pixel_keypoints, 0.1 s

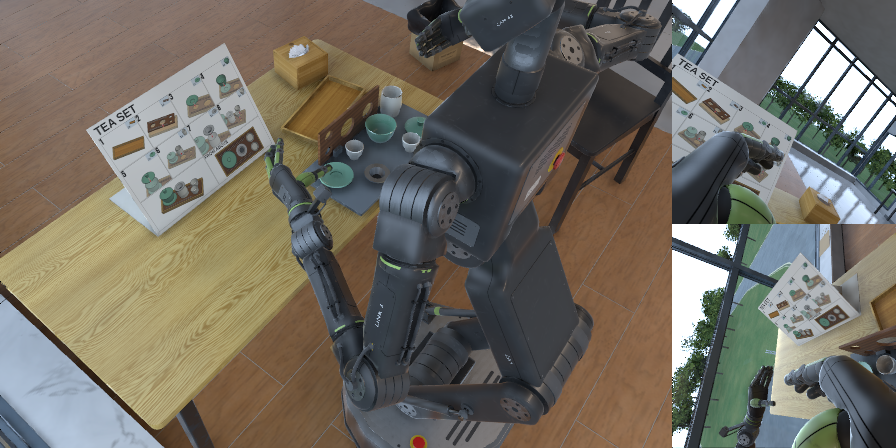R 241 -416 1312, -36 65 -66, -87 2 50, 96, tips 15 -12 123, 21 106 124, 4 106 125, -13 107 122, -28 104 102. L -71 -144 1264, 33 -62 71, 90 44 -3, 96, tips 15 12 123, 21 -106 124, 4 -106 125, -13 -107 122, -28 -104 102. Base. Camera 1158, 1 -62 -78

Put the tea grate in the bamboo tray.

R619187500t500500500i500500500r500500500 L448421524497406521454367531m500500500
